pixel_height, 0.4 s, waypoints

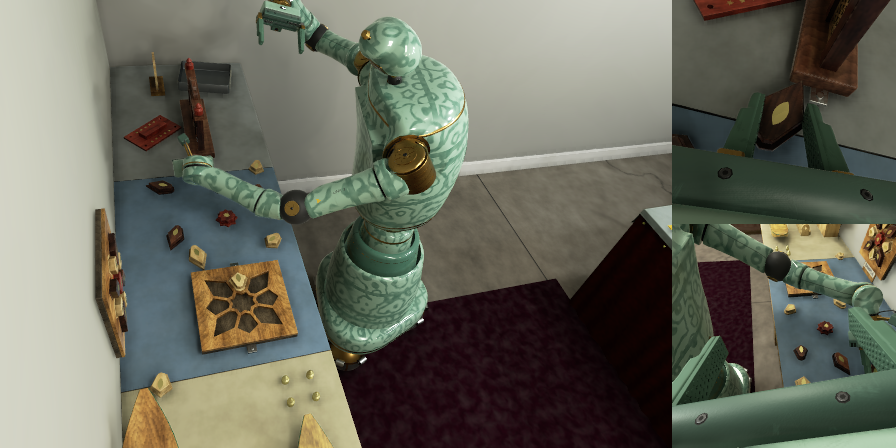R -48 774 1385, 13 40 -91, -94 -23 -24, 110. L -294 1107 1212, -28 58 77, 94 0 34, 35. Base. Camera 1161, 10 73 67, 99 -14 0

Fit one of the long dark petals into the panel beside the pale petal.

R281043387500500500500 L198186081501461500490
